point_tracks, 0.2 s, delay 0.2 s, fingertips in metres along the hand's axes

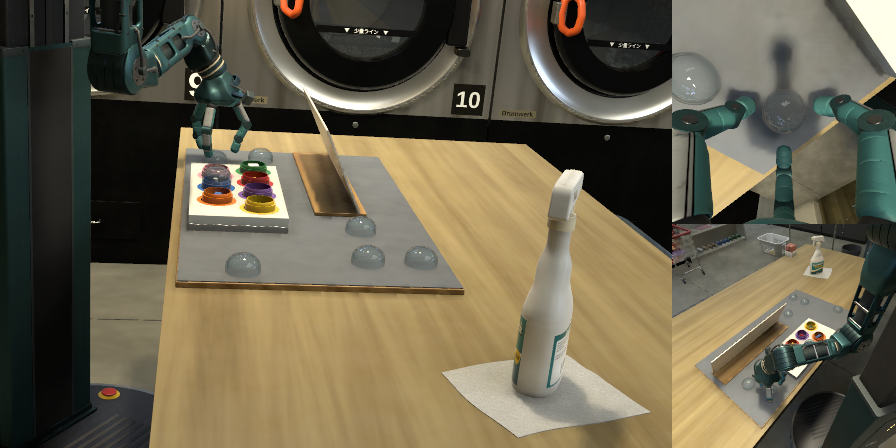R -255 -164 2090, -8 95 31, -94 3 -33, 66, tips 0 -41 153, 36 21 153, -36 21 153. Base. Camera 560, 8 -95 -31
0: (217.0, 88.8, 2.053)
1: (234.4, 145.1, 2.104)
2: (194.1, 145.0, 2.076)
3 thumb: (0.000, -0.041, 0.153)
4 index: (0.036, 0.021, 0.153)
5 middle: (-0.036, 0.021, 0.153)
base: (0.000, 0.000, 0.000)

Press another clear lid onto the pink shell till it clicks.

0: (216.0, 99.8, 2.059)
1: (233.3, 155.7, 2.110)
2: (193.2, 155.8, 2.081)
base: (0.000, 0.000, 0.001)
